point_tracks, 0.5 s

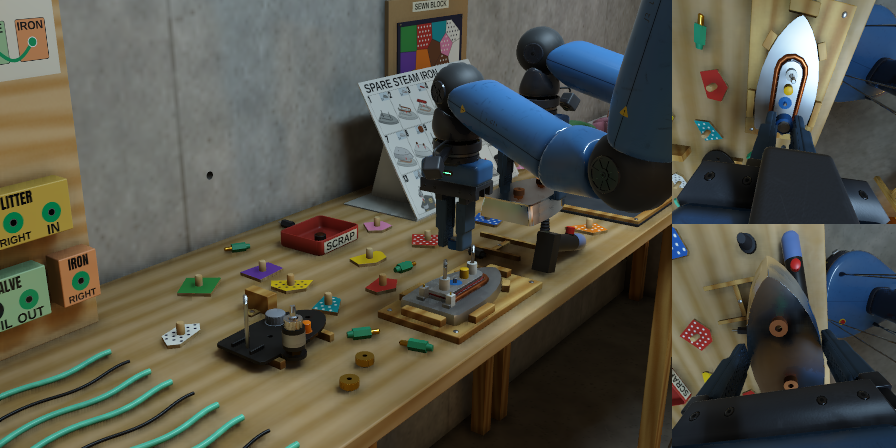R 328 -63 1366, 2 95 33, 76 20 -61, 90. L 177 22 1222, 2 95 32, 76 19 -62, 21. Base. Camera 536, -2 -94 -33
0: (535.7, 114.3, 1.327)
1: (502.1, 180.0, 1.399)
2: (562.0, 191.1, 1.332)
10: (455.9, 159.9, 1.183)
11: (465.6, 240.7, 1.209)
12: (442.3, 235.2, 1.234)
base: (0.000, 0.000, 0.000)

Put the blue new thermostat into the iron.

0: (535.3, 114.1, 1.327)
1: (504.3, 180.3, 1.396)
2: (558.8, 190.3, 1.335)
10: (456.6, 174.2, 1.189)
11: (464.6, 253.9, 1.217)
12: (444.8, 249.0, 1.238)
